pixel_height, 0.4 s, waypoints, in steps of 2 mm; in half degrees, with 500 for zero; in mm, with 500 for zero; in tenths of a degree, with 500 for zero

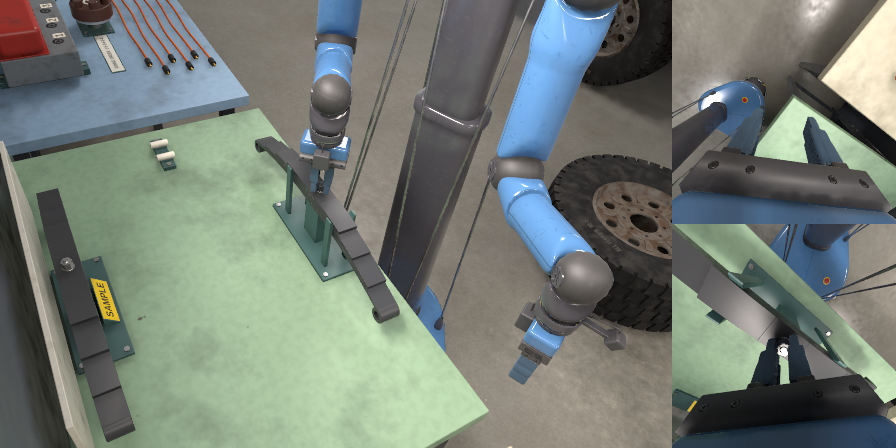R 49 775 873, 0 100 0, 98 0 -18, 16. L 405 783 479, 1 100 0, -59 0 -81, 58. Base. Camera 1775, 7 71 70, 99 -10 0

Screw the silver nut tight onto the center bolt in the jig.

R321184500500599500493 L526359496500500500500 B500500500
